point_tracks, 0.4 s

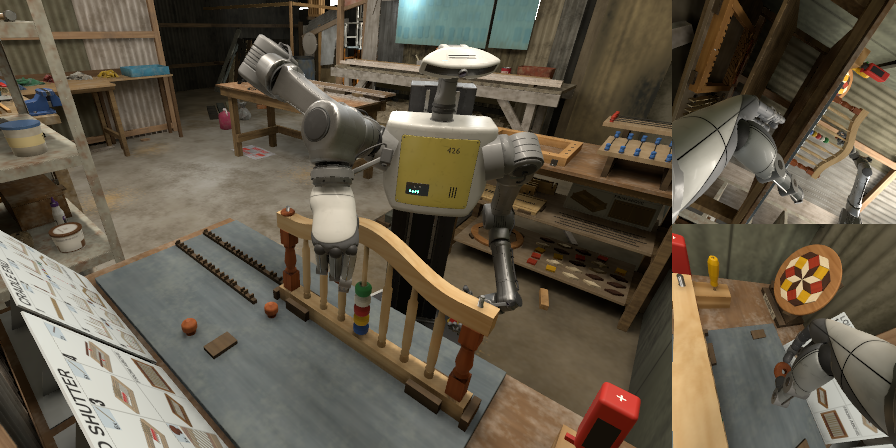R 12 84 586, 1 80 60, -1 60 -80, 13, tips 16 31 122, 18 72 123, 7 48 71, -10 45 64. L 393 256 1111, -60 -58 -55, 39 -81 43, 104, tips 9 10 133, 25 -112 135, 6 -113 135, -11 -113 131. Base. Camera 1395, 2 -87 -49
0: (342.1, 214.9, 0.514)
1: (342.2, 267.9, 0.600)
2: (342.3, 282.6, 0.573)
3: (0.016, 0.031, 0.122)
4: (0.018, 0.072, 0.123)
5: (0.007, 0.048, 0.071)
6: (-0.010, 0.045, 0.064)
10: (477.6, 322.9, 1.178)
11: (467.6, 288.2, 1.138)
12: (457.9, 324.9, 1.084)
13: (0.009, 0.010, 0.133)
14: (0.025, -0.112, 0.135)
15: (0.006, -0.113, 0.135)
16: (-0.011, -0.113, 0.131)
base: (0.000, 0.000, 0.000)

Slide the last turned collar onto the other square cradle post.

0: (417.2, 218.5, 0.486)
1: (406.9, 275.7, 0.567)
2: (409.3, 285.2, 0.552)
3: (0.016, 0.035, 0.121)
4: (0.018, 0.070, 0.122)
6: (-0.010, 0.045, 0.065)
10: (477.6, 322.9, 1.178)
11: (467.6, 288.3, 1.138)
12: (457.9, 324.9, 1.084)
